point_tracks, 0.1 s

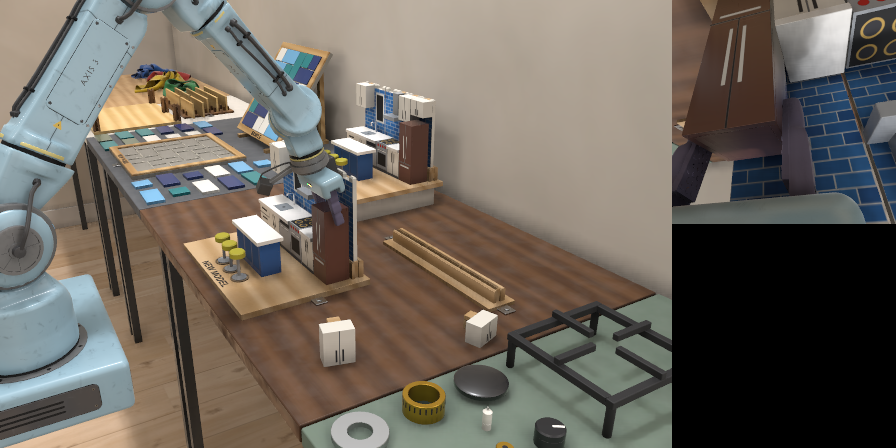R -23 -29 1187, 25 84 49, -48 -33 81, 49. Base. Camera 568, -2 -92 -38
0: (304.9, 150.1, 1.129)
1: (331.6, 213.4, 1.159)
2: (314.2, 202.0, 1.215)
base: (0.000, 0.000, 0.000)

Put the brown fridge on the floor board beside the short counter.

0: (305.0, 150.1, 1.129)
1: (333.7, 214.7, 1.153)
2: (312.4, 200.8, 1.222)
